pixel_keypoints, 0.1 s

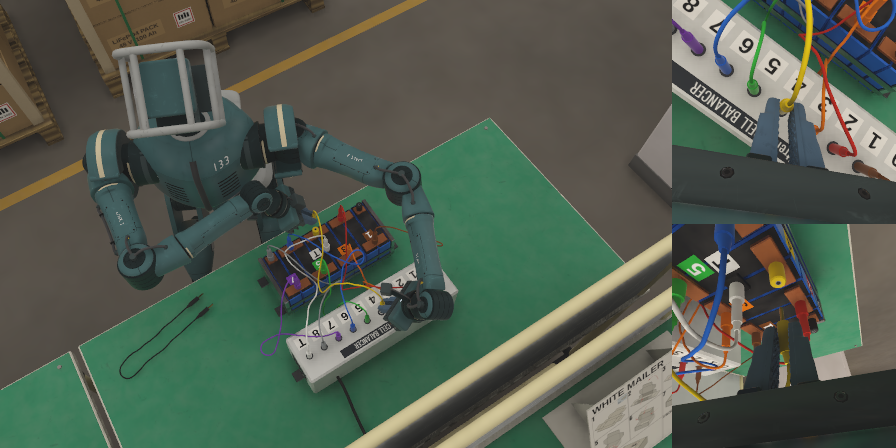R -66 -16 1615, 57 23 79, -30 -84 46, 10. L 119 197 1504, -44 12 89, 55 -75 37, 10. Base. Camera 1617, -4 -46 -88

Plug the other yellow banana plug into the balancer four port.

R445477512475499512473489509 L575624512550618510546628513 B500500500
